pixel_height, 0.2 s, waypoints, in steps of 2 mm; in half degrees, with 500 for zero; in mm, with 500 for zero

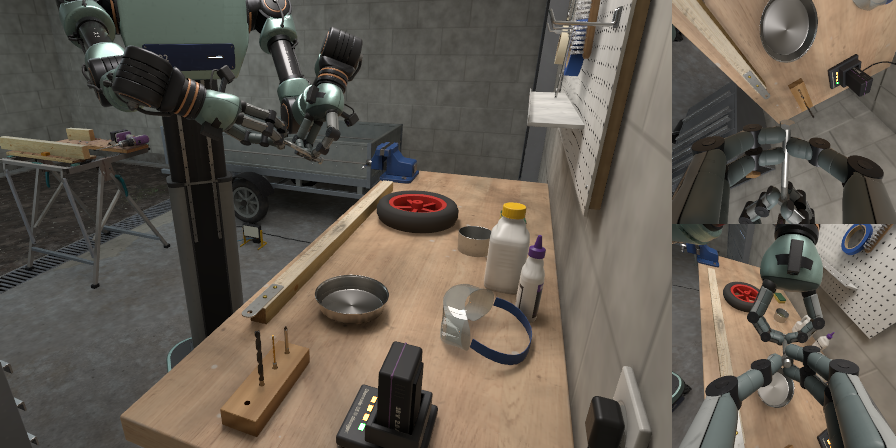R -107 159 783, 77 48 42, 62 -45 -64, 1, tips 0 -10 145, 12 10 146, -12 6 146. L -48 203 814, -25 81 -53, 60 -30 -74, 0, tips 0 11 129, 12 -7 130, -12 -6 130. Camera 1390, 0 38 92, 100 0 0

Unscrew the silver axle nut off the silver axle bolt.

R276138616457473477499t500509496i500491496m500496498 L310158593500500500501t500486490i500512491m500512491
